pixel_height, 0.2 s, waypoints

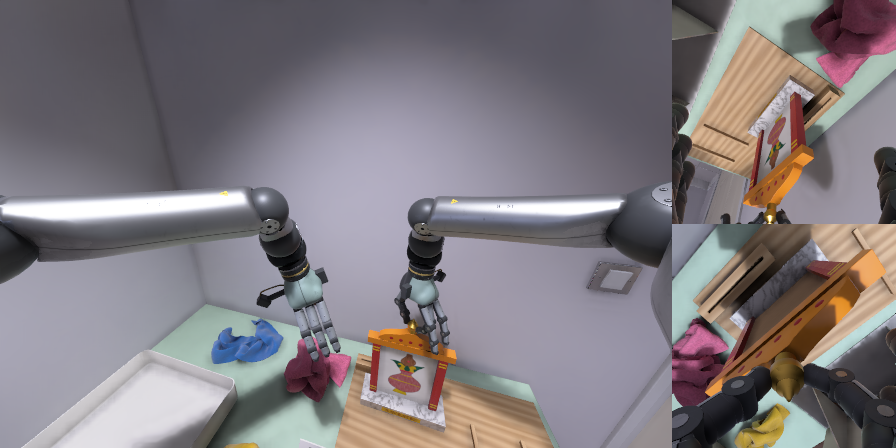R 200 453 452, -2 100 -4, 57 -2 -82, 18, tips 0 -17 143, 23 78 145, 0 19 146, -23 79 145. L -39 398 401, 28 96 7, -22 -1 97, 126, tips 0 76 145, 23 -74 147, 0 -74 147, -23 -74 147. Base. Camera 783, 0 36 93, 100 0 0

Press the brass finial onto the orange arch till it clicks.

R412323326499500500485t500525488i500500500m500458475r500500500 L318320385500500500500 B500500500
